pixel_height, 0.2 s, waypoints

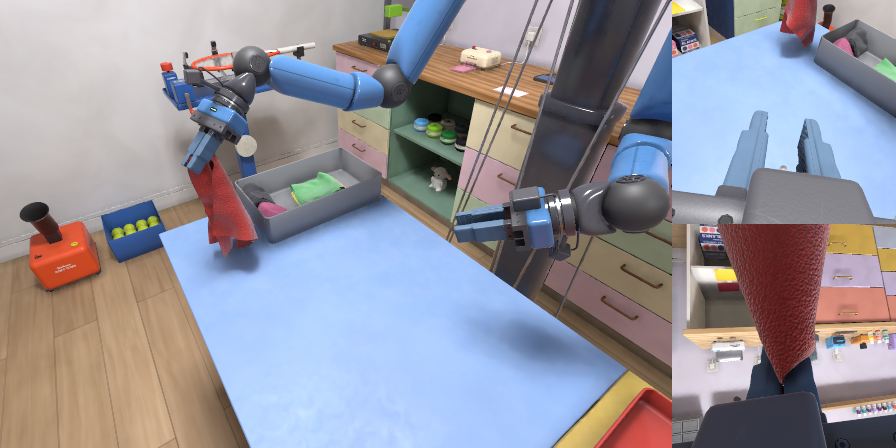R -284 334 624, -52 62 -59, 78 6 -62, 7. L 200 383 474, -88 38 29, 31 0 95, 27. Base. Camera 607, -2 62 79, 100 3 0

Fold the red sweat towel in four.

R199154301498496505499 L463226224 B500500500
